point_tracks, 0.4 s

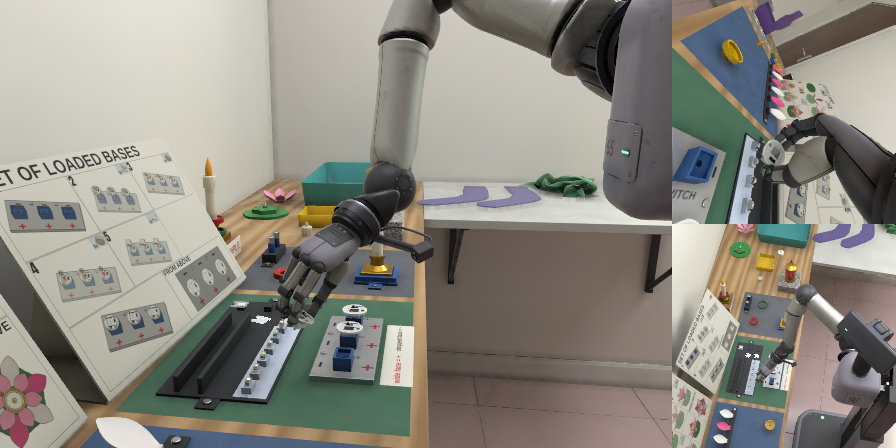R -42 106 656, -42 89 17, -51 -7 -86, 33, tips 13 16 105, 20 62 106, 5 61 106, -8 34 54. Base. Camera 353, -1 -97 -25
0: (342.0, 222.6, 0.635)
1: (312.4, 309.0, 0.679)
2: (287.9, 311.9, 0.633)
3: (0.013, 0.016, 0.105)
4: (0.020, 0.062, 0.106)
5: (0.005, 0.061, 0.106)
6: (-0.008, 0.034, 0.054)
base: (0.000, 0.000, 0.000)

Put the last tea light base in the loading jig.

0: (351.0, 224.5, 0.639)
1: (338.0, 310.2, 0.691)
2: (328.0, 324.7, 0.642)
3: (0.014, 0.017, 0.105)
5: (0.005, 0.060, 0.106)
